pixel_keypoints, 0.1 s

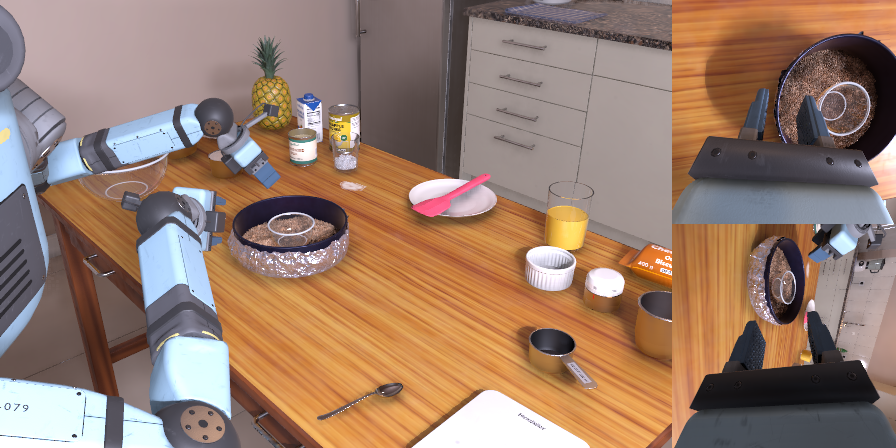R -208 -6 1141, 20 1 98, 10 -99 -1, 52. L -147 -103 1453, 54 61 58, 42 41 -81, 36. Camera 1461, -2 -89 -46

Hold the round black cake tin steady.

R344491500 L385343475426411476417397476
